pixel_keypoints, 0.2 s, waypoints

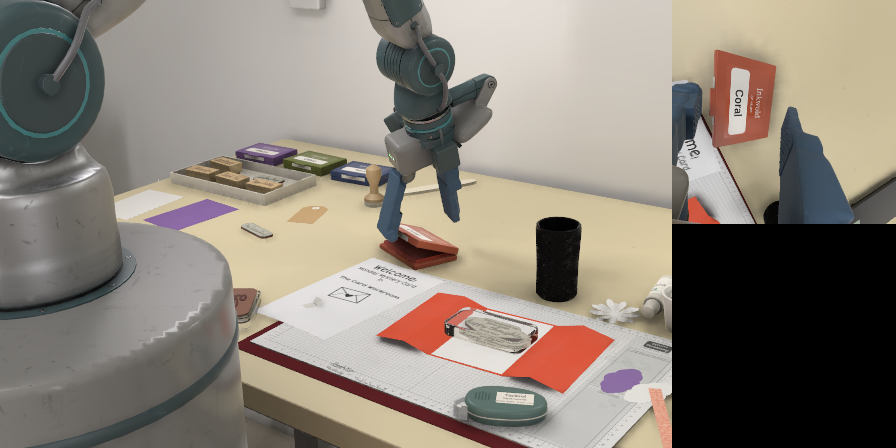R 157 -17 1331, 23 76 61, 90 -40 16, 82. Camera 511, -5 -94 -35

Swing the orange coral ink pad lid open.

R578378491575498498633446490
